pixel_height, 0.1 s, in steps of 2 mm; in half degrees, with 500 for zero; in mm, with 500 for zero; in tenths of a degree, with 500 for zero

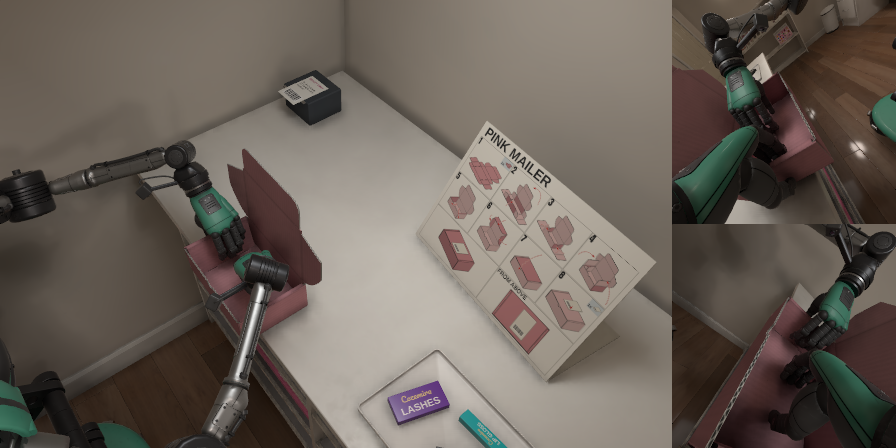R -188 1003 704, 9 99 7, -52 -1 85, 46, tips 14 18 124, 20 79 125, 4 79 125, -13 80 122, -27 82 110. L -279 991 814, 1 100 -3, -64 3 76, 23, tips 14 -30 123, 21 -67 125, 4 -69 125, -12 -73 122, -27 -67 110. Base. Camera 1820, -2 75 66, 100 2 0

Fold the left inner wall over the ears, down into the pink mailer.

R258298400497500500503t501497501i501500501m500501500r500500500l500500500 L218248414498501499485t503483495i499506499m500504499r500502500l500501500 B500500500
